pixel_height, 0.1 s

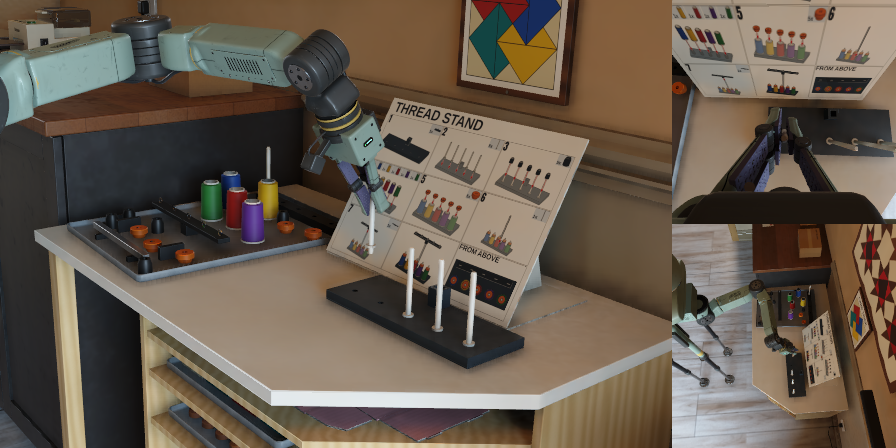R 69 375 1321, 37 87 33, 64 2 -77, 6. Base. Camera 538, 1 30 95, 100 -2 0

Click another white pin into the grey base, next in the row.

R384216148500503500495
